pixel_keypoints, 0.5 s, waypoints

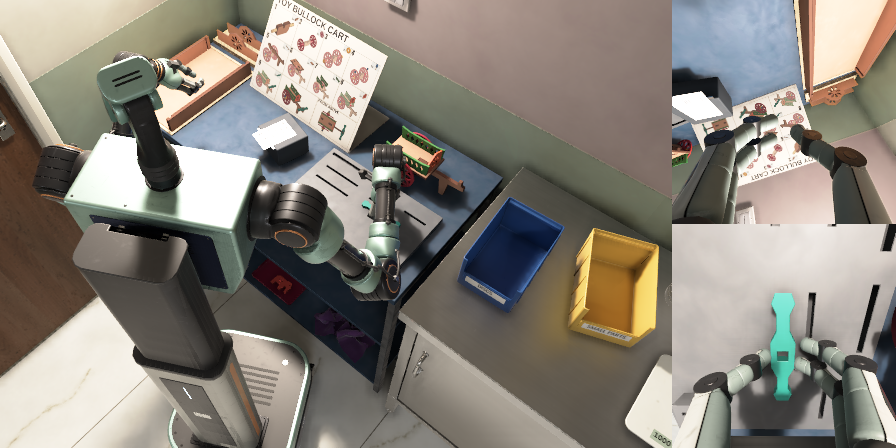R 129 -33 1627, 0 56 83, 60 -66 45, 27, tips 0 -22 146, 12 26 147, -12 18 147. L -405 -415 1636, 44 -10 89, -53 -83 17, 13, tips 0 16 146, 12 -14 147, -12 -15 147. Base. Camera 1367, 0 -56 -83

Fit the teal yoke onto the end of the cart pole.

R548436489542480493548471488t500510497i500492498m500491497 L329274500356274501362291500t500501500i500500500m500500500 B500500500
